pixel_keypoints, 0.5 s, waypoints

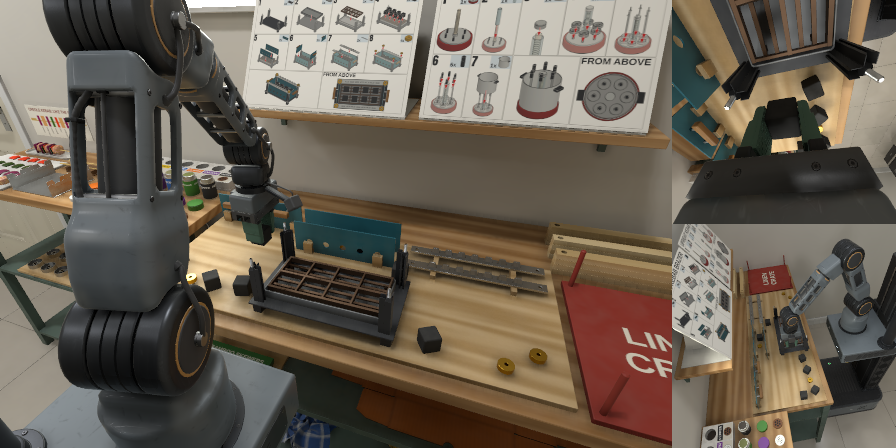R -161 16 781, 2 85 52, -37 49 -79, 33. Base. Camera 560, -3 -85 -52

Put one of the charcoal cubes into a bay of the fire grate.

R470449463478519462470536470 B500500500
